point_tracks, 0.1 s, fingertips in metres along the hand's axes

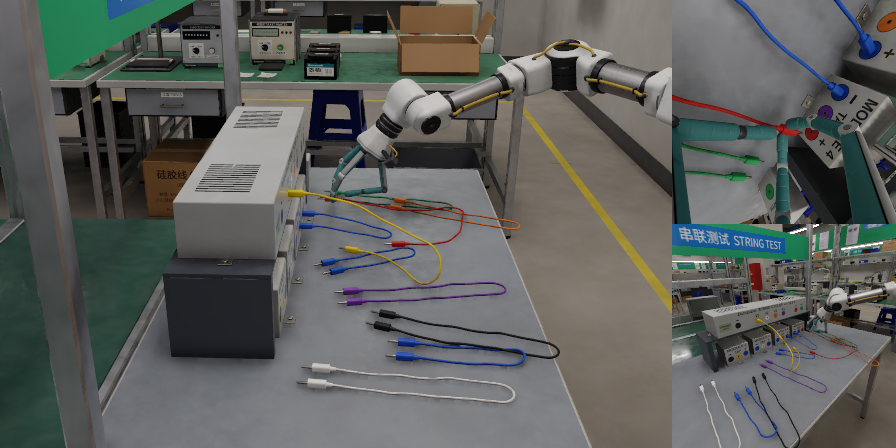R -3 -61 1748, -57 74 35, -82 -54 -19, 12, tips 0 -16 168, 10 3 196, -10 3 196. Base. Camera 1460, 0 -92 -40
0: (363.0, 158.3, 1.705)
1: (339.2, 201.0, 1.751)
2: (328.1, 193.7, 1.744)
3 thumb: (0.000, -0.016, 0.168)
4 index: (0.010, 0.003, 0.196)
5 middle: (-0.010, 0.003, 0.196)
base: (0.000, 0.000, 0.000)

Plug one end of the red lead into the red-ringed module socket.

0: (360.6, 160.7, 1.707)
1: (334.6, 201.8, 1.752)
2: (327.7, 197.2, 1.748)
4 index: (-0.001, 0.000, 0.192)
5 middle: (0.001, 0.001, 0.192)
